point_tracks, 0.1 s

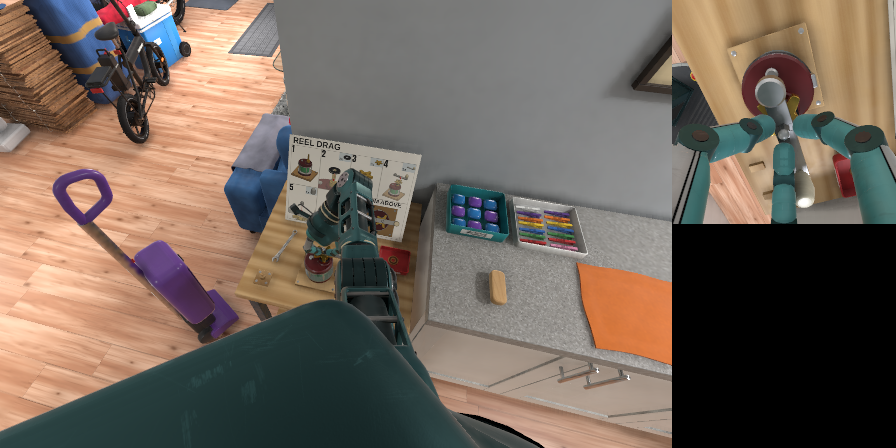R -34 68 864, -6 54 84, 87 -38 31, 18, tips 0 -17 152, 15 9 153, -15 8 153. Base. Head 66 54. Camera 898, 0 -59 -81
0: (324.2, 224.3, 0.763)
1: (317.0, 250.1, 0.858)
2: (328.9, 244.5, 0.870)
3: (0.000, -0.017, 0.152)
4: (0.015, 0.009, 0.153)
5: (-0.015, 0.008, 0.153)
base: (0.000, 0.000, 0.000)
head: (1.150, 0.942)

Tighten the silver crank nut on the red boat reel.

0: (324.3, 226.1, 0.760)
1: (319.2, 252.4, 0.855)
2: (326.4, 242.2, 0.872)
4: (0.015, 0.008, 0.153)
